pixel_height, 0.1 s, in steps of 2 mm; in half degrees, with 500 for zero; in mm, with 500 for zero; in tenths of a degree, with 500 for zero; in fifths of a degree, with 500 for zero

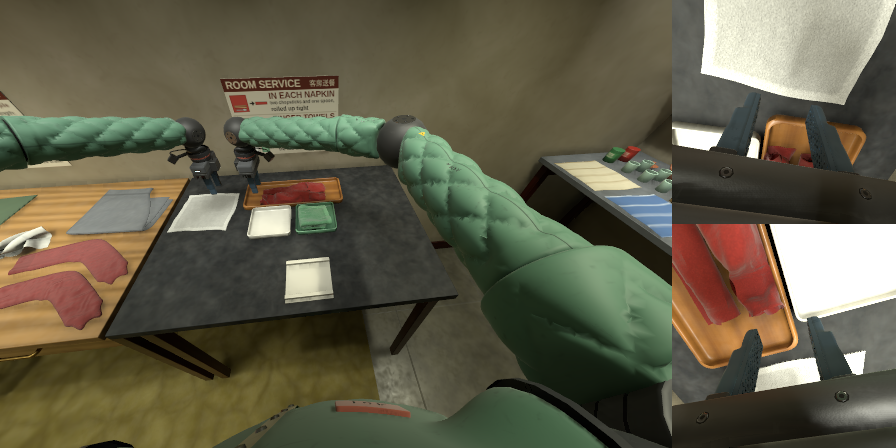R -303 520 693, 0 100 0, 6 0 -100, 43. L -454 519 686, 0 100 0, -6 0 100, 43. Base. Head -7 46. Camera 1441, 0 73 69, 100 0 0

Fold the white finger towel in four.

R255185460 L215186461 B501536500
